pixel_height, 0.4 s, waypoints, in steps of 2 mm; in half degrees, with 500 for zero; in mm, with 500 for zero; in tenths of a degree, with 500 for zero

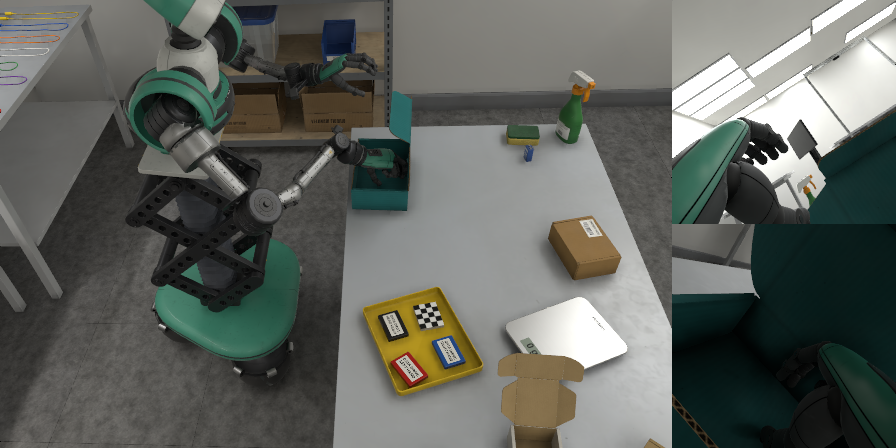R 91 1139 1360, 28 96 4, 94 -29 20, 53, tips 16 12 124, 24 80 125, 6 80 125, -10 40 66, -22 39 60. L 33 907 1507, 87 42 -24, -41 91 11, 65, tips 15 -6 124, 21 -87 125, 4 -87 126, -13 -88 121, -27 -88 110. Base. Camera 1917, -4 70 72, 100 6 0

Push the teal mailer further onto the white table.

R412179385500498500498t500502501i500500500m500499500r500500499l500500500 L366081504500500500499t500500500i500501500m500500500r500500500l499498499 B500500500
